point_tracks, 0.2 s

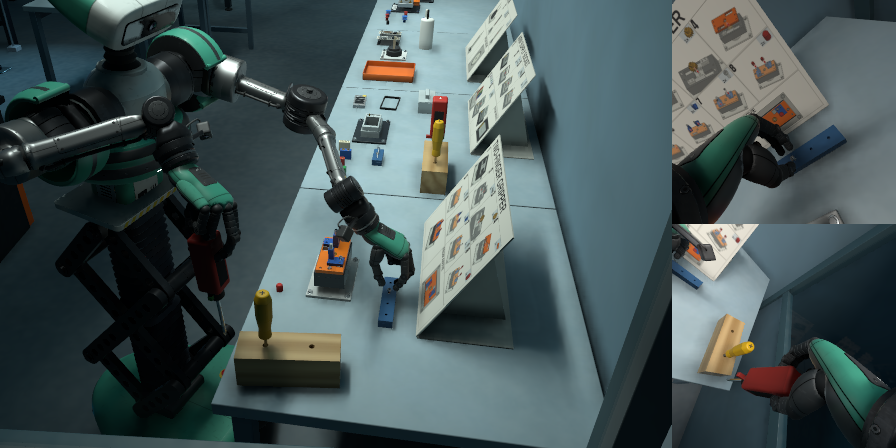R -205 39 1005, -14 95 29, 90 24 -35, 37, tips 13 18 124, 22 70 125, 7 71 126, -10 43 56, -21 37 54. L 114 123 1323, -1 84 54, -98 -10 14, 16, tips 15 -31 124, 24 -62 126, 6 -62 125, -10 -40 66, -21 -39 59. Base. Camera 883, 0 -83 -55
0: (214.4, 175.1, 0.970)
1: (193.6, 242.5, 1.015)
2: (223.1, 251.5, 0.995)
3: (0.013, 0.018, 0.124)
4: (0.022, 0.070, 0.125)
5: (0.007, 0.071, 0.126)
6: (-0.010, 0.043, 0.056)
7: (-0.021, 0.037, 0.054)
10: (391.8, 234.0, 1.258)
11: (380.3, 279.7, 1.326)
12: (396.9, 281.6, 1.321)
13: (0.015, -0.031, 0.124)
14: (0.024, -0.062, 0.126)
15: (0.006, -0.062, 0.125)
16: (-0.010, -0.040, 0.066)
17: (-0.021, -0.039, 0.059)
base: (0.000, 0.000, 0.000)

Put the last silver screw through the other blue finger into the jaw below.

0: (214.4, 174.4, 0.970)
1: (197.4, 243.0, 1.012)
2: (219.2, 249.6, 0.997)
3: (0.014, 0.035, 0.121)
4: (0.022, 0.063, 0.123)
5: (0.006, 0.061, 0.123)
6: (-0.011, 0.043, 0.056)
7: (-0.020, 0.038, 0.055)
10: (391.5, 240.3, 1.266)
11: (380.1, 285.5, 1.334)
12: (396.7, 287.4, 1.329)
13: (0.015, -0.032, 0.124)
